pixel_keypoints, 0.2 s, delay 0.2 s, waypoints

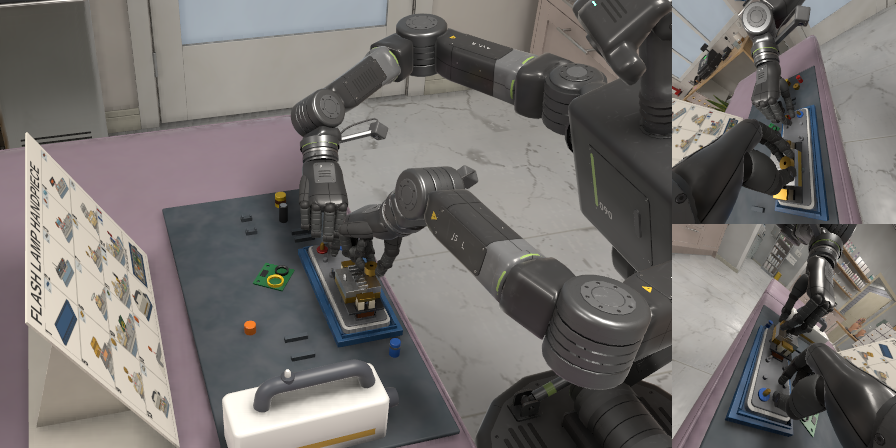R -5 35 1453, -1 93 36, 12 36 -92, 3, tips 15 34 124, 16 60 125, 7 43 74, -10 40 66, -21 39 59. L 56 62 1342, -4 80 59, 67 46 -58, 11, tips 17 -34 124, 24 -59 125, 7 -62 125, -9 -40 59, -21 -39 54. Camera 950, 3 -80 -60

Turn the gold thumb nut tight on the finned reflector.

R496435505494530510498544500t499484503i500500500m500500500r500501499l500500500 L539463500534566501534553499t500473489i498512496m499514494r500499498l500499498
